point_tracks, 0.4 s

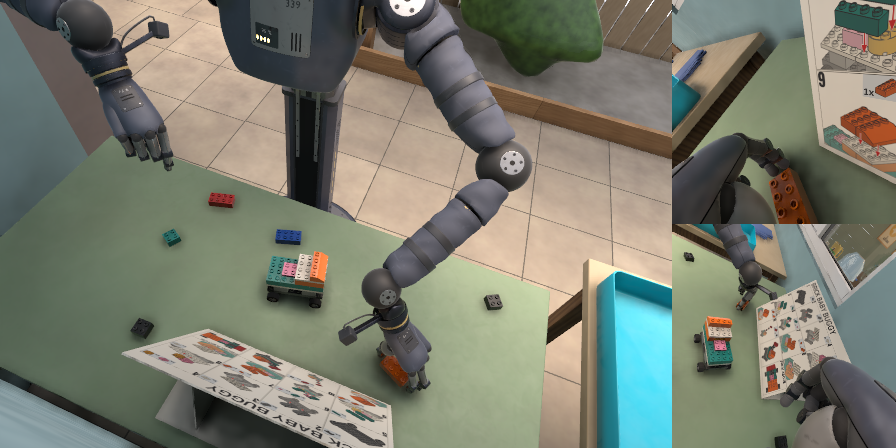R -319 -126 741, -8 59 81, 62 66 -42, 28, tips 15 17 124, 15 76 126, 7 44 74, -10 40 66, -21 39 60. L 128 305 859, -8 58 81, -67 -63 39, 73, tips 15 -3 125, 24 -91 126, 6 -91 126, -10 -40 66, -22 -39 60. Base. Camera 883, 8 -58 -81
0: (138.2, 98.4, 0.644)
1: (153.1, 145.9, 0.751)
2: (164.7, 161.5, 0.731)
3: (0.015, 0.017, 0.124)
4: (0.015, 0.076, 0.126)
5: (0.007, 0.044, 0.074)
6: (-0.010, 0.040, 0.066)
7: (-0.021, 0.039, 0.060)
10: (408.4, 348.9, 0.762)
11: (379.8, 351.5, 0.877)
12: (412.3, 385.4, 0.841)
13: (0.015, -0.003, 0.125)
14: (0.024, -0.091, 0.126)
15: (0.006, -0.091, 0.126)
16: (-0.010, -0.040, 0.066)
17: (-0.022, -0.039, 0.060)
base: (0.000, 0.000, 0.000)

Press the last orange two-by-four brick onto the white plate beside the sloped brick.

0: (138.2, 98.4, 0.644)
1: (153.1, 145.8, 0.751)
2: (164.8, 161.6, 0.731)
3: (0.015, 0.016, 0.124)
4: (0.015, 0.077, 0.126)
7: (-0.021, 0.039, 0.059)
10: (408.2, 349.0, 0.763)
11: (381.4, 353.5, 0.876)
12: (410.2, 383.5, 0.844)
13: (0.015, -0.008, 0.125)
14: (0.024, -0.084, 0.126)
15: (0.006, -0.083, 0.126)
16: (-0.010, -0.041, 0.067)
17: (-0.021, -0.040, 0.059)
